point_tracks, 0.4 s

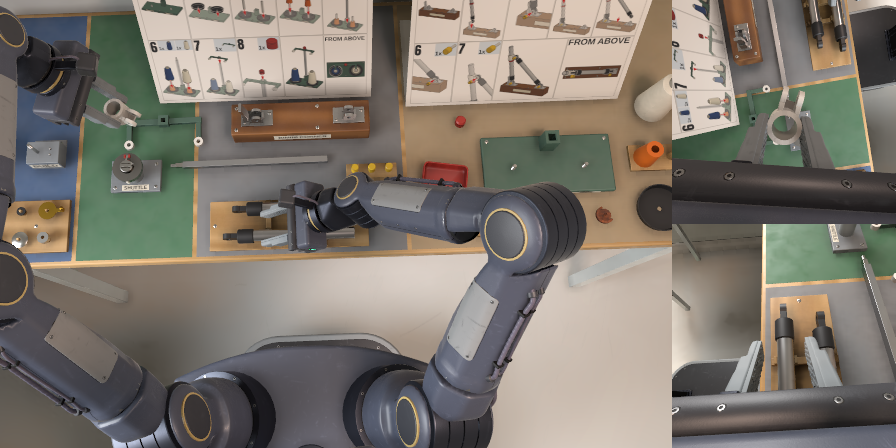R -118 7 1119, -72 20 67, -5 -97 23, 42. L -346 -178 985, 39 23 89, -21 96 -16, 31. Base. Camera 1989, -1 -24 -97
0: (315.3, 213.2, 1.039)
1: (268.7, 244.2, 1.112)
2: (267.6, 210.3, 1.126)
10: (52.5, 74.9, 0.878)
11: (108.7, 124.3, 0.981)
12: (117.5, 93.9, 0.989)
base: (0.000, 0.000, 0.000)

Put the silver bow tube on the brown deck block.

0: (310.5, 214.9, 1.044)
1: (265.4, 245.2, 1.119)
2: (265.0, 211.6, 1.133)
10: (55.1, 47.7, 0.839)
11: (126.0, 84.5, 0.940)
12: (124.8, 72.5, 0.945)
